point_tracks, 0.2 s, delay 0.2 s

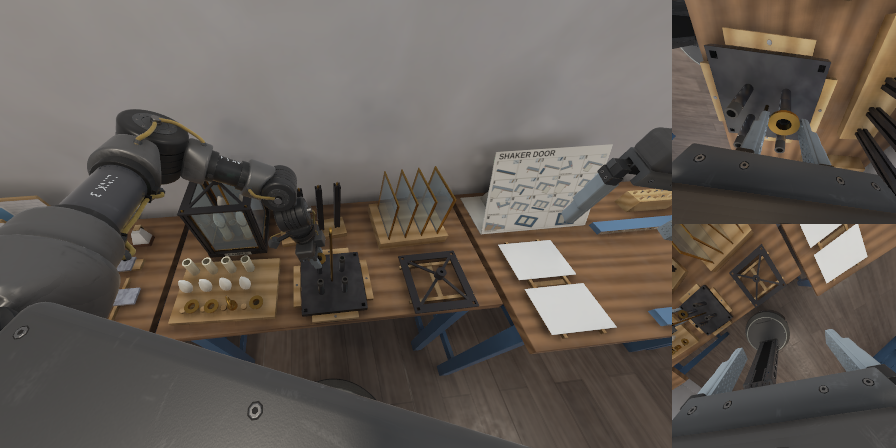R 392 -4 343, 0 62 79, 97 19 -15, 110. L -54 102 759, 24 60 76, 1 -79 62, 40. Base. Head 14 52. Camera 774, 0 -62 -79
0: (729.4, 144.2, 0.248)
1: (568.1, 211.0, 0.353)
2: (676.5, 229.2, 0.333)
10: (304.0, 234.3, 0.668)
11: (317.6, 248.3, 0.778)
12: (316.5, 265.6, 0.741)
base: (0.000, 0.000, 0.000)
head: (0.249, 0.907)

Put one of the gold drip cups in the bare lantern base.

0: (729.7, 144.3, 0.248)
1: (568.1, 211.1, 0.353)
2: (676.6, 229.3, 0.333)
10: (304.5, 237.7, 0.681)
11: (317.8, 251.4, 0.790)
12: (316.9, 267.6, 0.755)
